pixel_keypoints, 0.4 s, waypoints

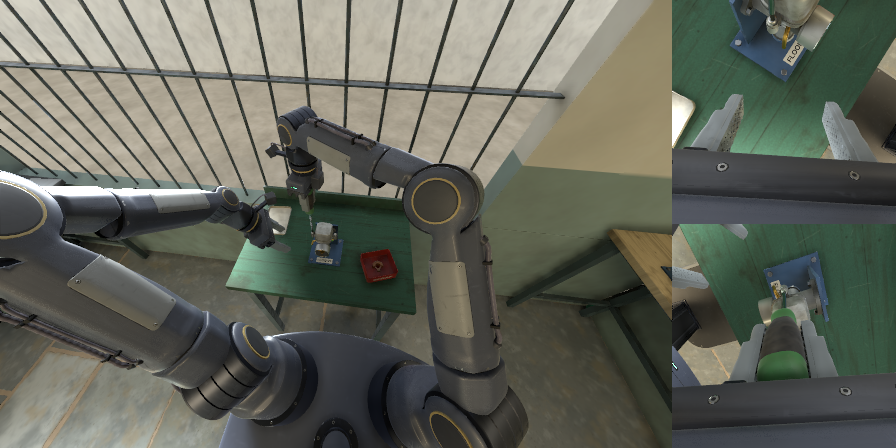R -78 -60 636, -1 61 79, 35 -74 58, 29. L -163 45 688, 47 40 79, 35 74 -58, 70. Base. Head 9 52. Camera 1534, 0 -61 -79

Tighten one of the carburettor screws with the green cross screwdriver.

R467417506465469523478466486 L417497500 B500500500
